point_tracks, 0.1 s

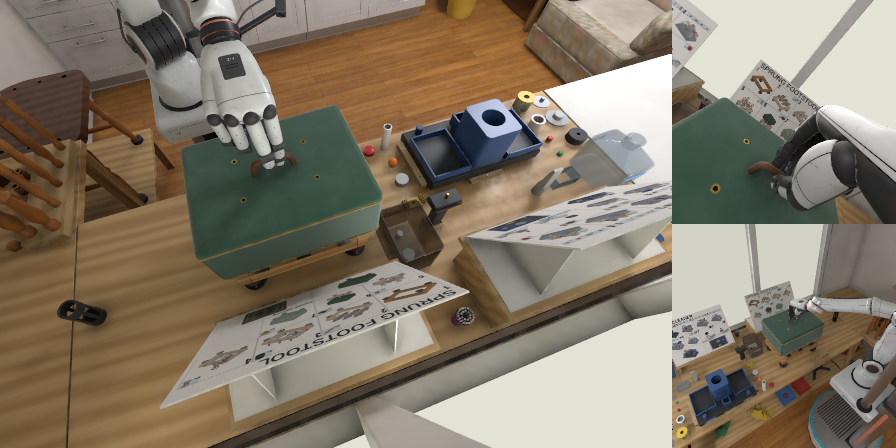R -123 -130 588, 9 65 75, 32 70 -64, 5, tips 21 51 176, 32 78 178, 10 78 178, -14 61 79, -31 59 72. Base. Camera 798, -2 -46 -89
0: (252.4, 94.9, 0.497)
1: (269.5, 151.6, 0.596)
2: (272.0, 159.0, 0.580)
3: (0.021, 0.051, 0.176)
4: (0.032, 0.078, 0.178)
5: (0.010, 0.078, 0.178)
6: (-0.014, 0.061, 0.079)
7: (-0.031, 0.059, 0.072)
base: (0.000, 0.000, 0.000)

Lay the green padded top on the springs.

0: (258.0, 106.8, 0.521)
1: (274.0, 160.2, 0.618)
2: (276.0, 165.9, 0.605)
3: (0.025, 0.089, 0.159)
4: (0.029, 0.059, 0.170)
5: (0.007, 0.059, 0.167)
6: (-0.014, 0.062, 0.079)
7: (-0.030, 0.058, 0.072)
